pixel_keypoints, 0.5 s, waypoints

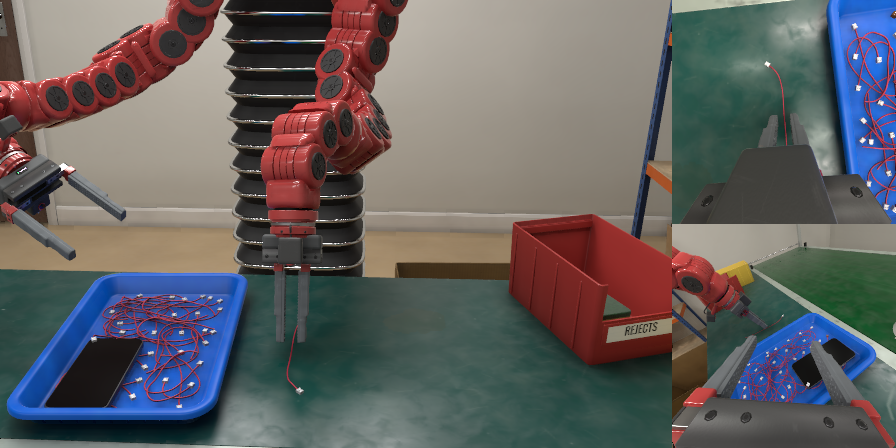R -329 9 925, 82 54 -20, -53 57 -62, 80. L -62 153 959, -2 100 -2, -100 -2 4, 18. Camera 524, 0 -93 -37

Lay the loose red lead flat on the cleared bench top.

R193438500 L456551506441679505468680505
